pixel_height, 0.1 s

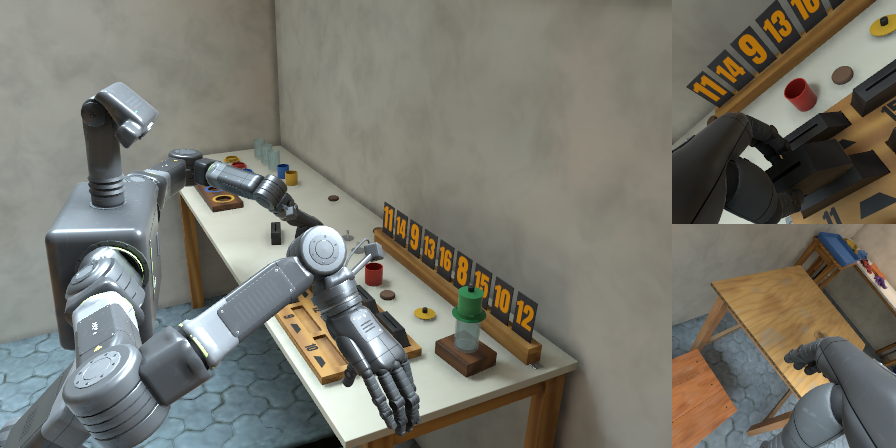R 57 559 678, 1 100 1, 72 0 -70, 96, tips 15 -12 123, 21 106 124, 4 106 125, -13 107 122, -28 104 102. L -74 741 1509, 0 100 0, -91 0 -42, 27, tips 15 -25 124, 24 -67 125, 7 -67 126, -10 -42 56, -22 -42 51. Base. Camera 850, 0 40 92, 100 1 0

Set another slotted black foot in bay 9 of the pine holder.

R378397291500500500500t500500500m500500500r500500500 L311262109500500500485t501483495i499508498m499509497r500499500l500500500 B500500500
